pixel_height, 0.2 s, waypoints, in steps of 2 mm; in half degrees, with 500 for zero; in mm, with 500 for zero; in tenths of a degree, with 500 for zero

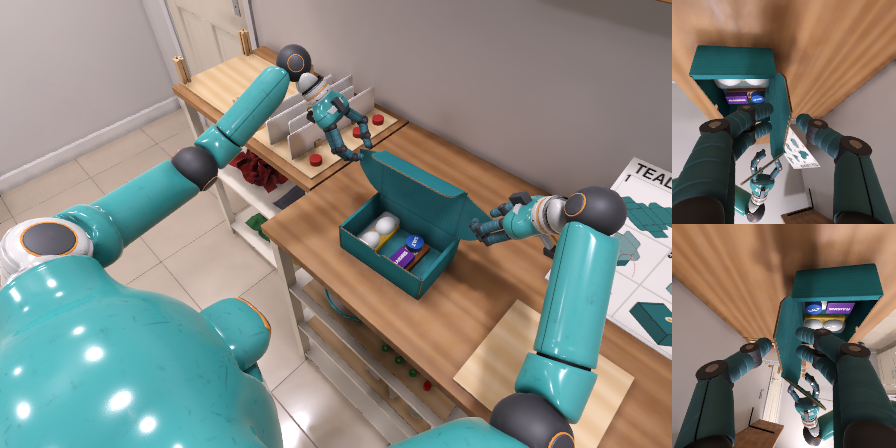R 271 592 503, -27 75 60, -78 20 -60, 26, tips 0 -22 145, 12 21 147, -12 21 146. L 35 590 724, 59 77 -25, 58 -18 80, 26, tips 0 22 145, 12 -20 147, -12 -21 147. Base. Camera 1646, -3 76 65, 100 4 0

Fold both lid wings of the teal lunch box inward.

R482220521500500500492t500504500i500495500m500495500 L365153522501500499491t500495500i500506500m500505500 B500500500
